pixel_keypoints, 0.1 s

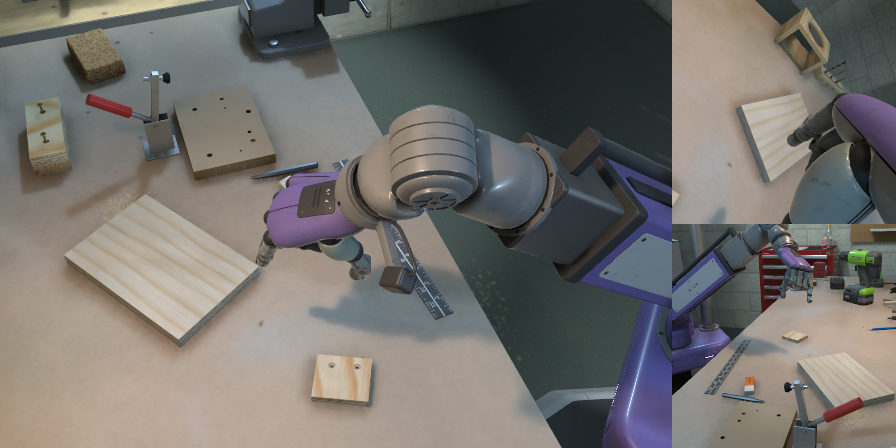R -28 42 785, 4 47 88, -99 -12 11, 53, tips 15 -2 122, 15 96 121, 7 36 87, -9 31 78, -18 32 70. Camera 761, 0 -68 -74

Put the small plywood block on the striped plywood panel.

R490516473534598479458587478t500499500i500500500m500500500r500500500l501500500
